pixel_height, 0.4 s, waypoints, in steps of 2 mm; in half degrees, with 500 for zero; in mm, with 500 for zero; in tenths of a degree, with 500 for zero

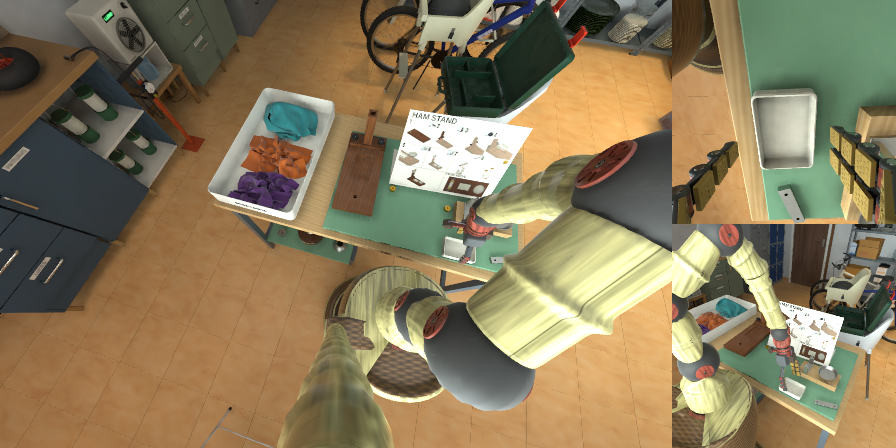R 468 800 222, 25 96 -7, 26 0 97, 104. Base. Camera 1679, 0 93 36, 100 0 0

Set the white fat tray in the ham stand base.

R459247423500500500486 B500500500
